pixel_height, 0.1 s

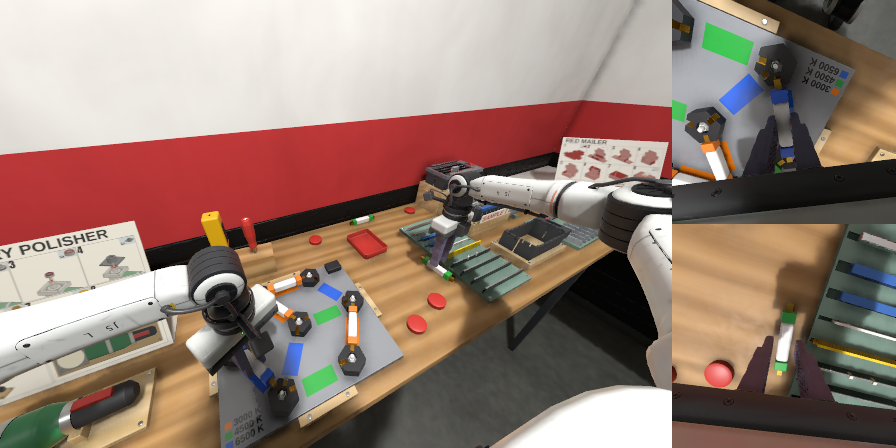R 326 495 523, 0 100 0, 84 0 55, 31. L -163 477 211, -4 100 3, -56 1 -83, 19. Base. Head -26 34. Camera 542, 0 56 83, 100 0 0

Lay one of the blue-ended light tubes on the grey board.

R437259047500500500500 L253363059500500500490 B500500500
